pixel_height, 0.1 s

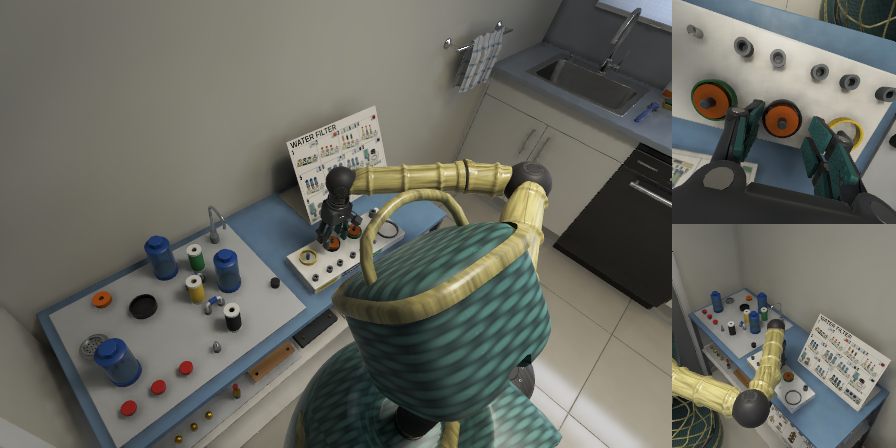R 92 907 778, 0 100 0, -77 0 -64, 60. Camera 986, 8 73 67, 99 -11 0

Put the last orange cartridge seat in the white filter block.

R325232103500500500500
